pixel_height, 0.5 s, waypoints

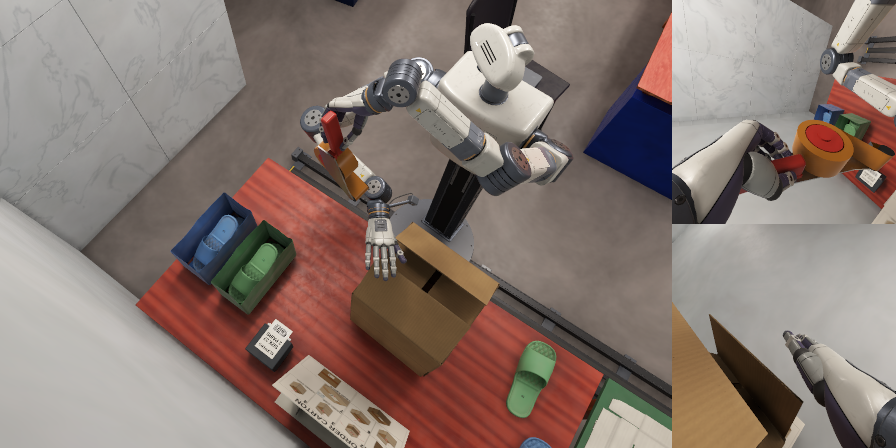R 134 1276 421, 2 69 -73, 0 -73 -69, 29, tips 56 104 74, 27 143 97, 5 153 102, -17 145 97, -40 123 85. L 1 925 611, -35 79 -50, 64 -19 -75, 16, tips 15 -30 124, 21 -61 125, 4 -60 125, -13 -59 123, -27 -58 109. Base. Camera 1718, -1 92 40, 100 1 0

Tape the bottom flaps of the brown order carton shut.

R428280440528510503501t500500500i500500500r500500500l500501499 L339157713492499496485t501467486i499520492m501508497r501506498l500501500 B500500500
